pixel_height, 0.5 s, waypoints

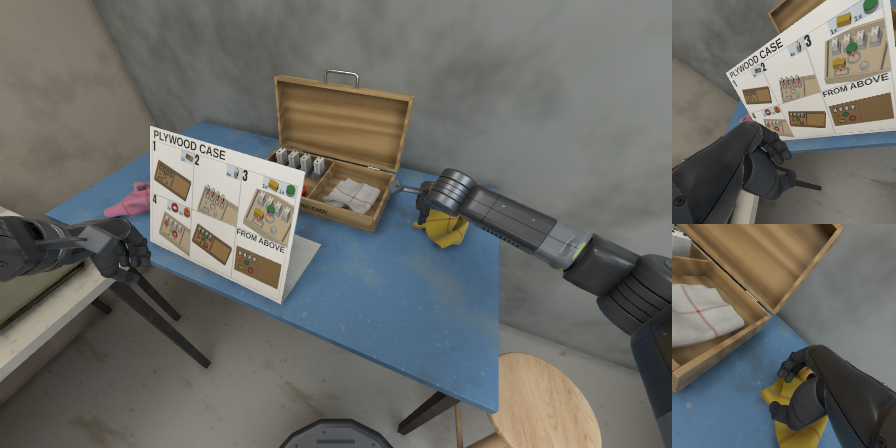R 231 501 516, 3 99 13, 23 -13 96, 35, tips 15 22 124, 24 72 125, 7 72 125, -10 40 66, -21 39 60. L -341 383 259, 0 100 0, 9 0 -100, 17, tips 15 -31 124, 21 -63 125, 4 -63 125, -13 -63 122, -28 -65 109. Base. Head 0 42. Camera 560, 0 72 69, 100 0 0

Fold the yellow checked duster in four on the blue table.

R416221014493503501499t500500500i500500500m500500500r500500499l501500499 L136268177500500500501t500501501i500500500m500499501r500500500l500500500 B500500500 E500500
